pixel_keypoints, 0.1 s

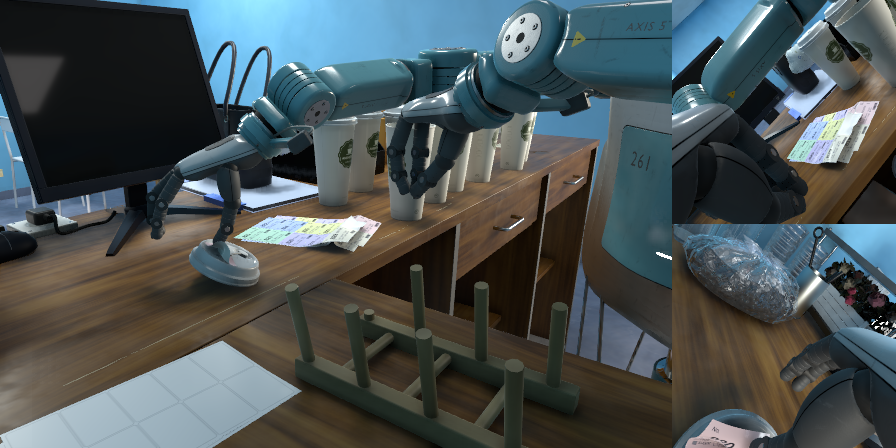R -180 12 664, -19 96 21, -97 -15 -18, 62, tips 15 19 125, 21 96 126, 4 96 125. L 93 -48 611, -21 81 55, 56 56 -61, 0, tips 13 -39 124, 22 -47 125, 4 -49 125. Camera 1242, 0 -95 -30

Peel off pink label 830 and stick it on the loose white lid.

R373382514394525506326511505t500500500i500499499m500500500 L609295500t501497499i500498500m500500500
